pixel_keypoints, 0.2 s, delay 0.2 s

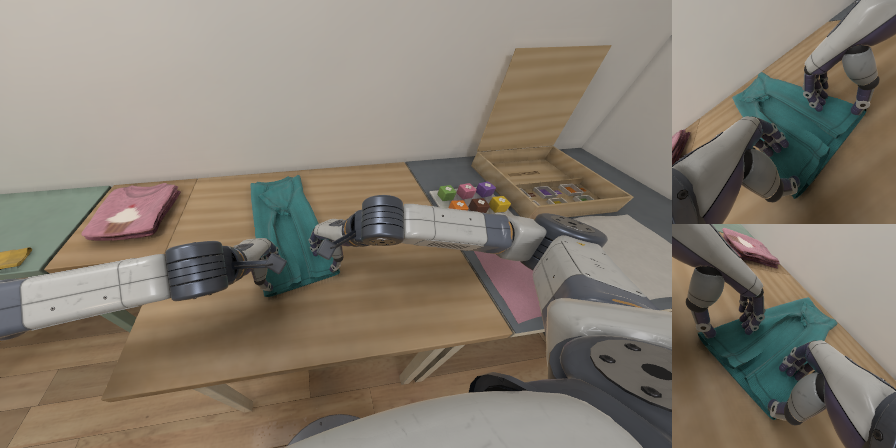R -26 84 573, -13 73 67, -63 -58 51, 45, tips 15 17 124, 21 77 125, 4 77 125, -13 77 122, -28 79 109. L -146 113 542, 15 66 73, -1 74 -67, 45, tips 15 -17 124, 21 -77 125, 4 -77 125, -13 -77 122, -27 -79 110. Base. Head -18 46. Camera 494, 0 -69 -72

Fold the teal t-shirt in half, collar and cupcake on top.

R493499511496567510479540509t500500500i500500500m500500500r500500500l500500500 L416530514433597508439556516t500500500i500499500r500500500l500501500 B500500500 E501500
